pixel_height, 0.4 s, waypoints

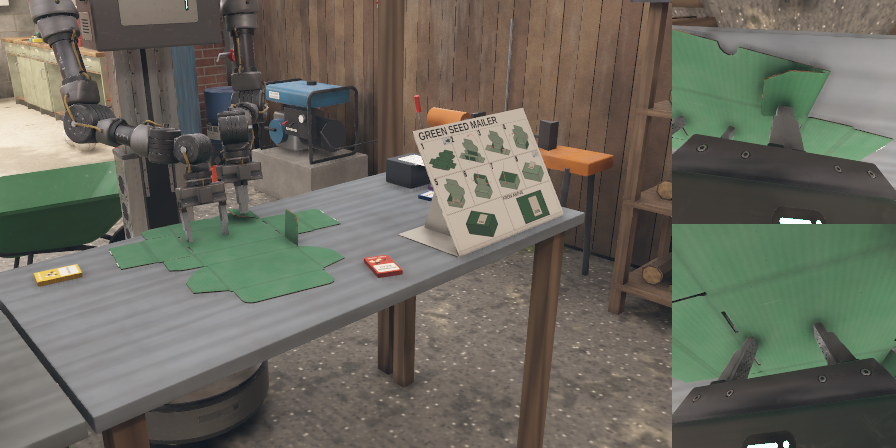R -327 557 1481, 12 97 -22, 88 0 48, 80. L -255 543 1622, 9 97 -23, 88 3 48, 0. Base. Camera 574, -1 34 94, 100 2 0

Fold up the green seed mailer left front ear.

R207237006500500500501 L245210030500500500501 B500500500
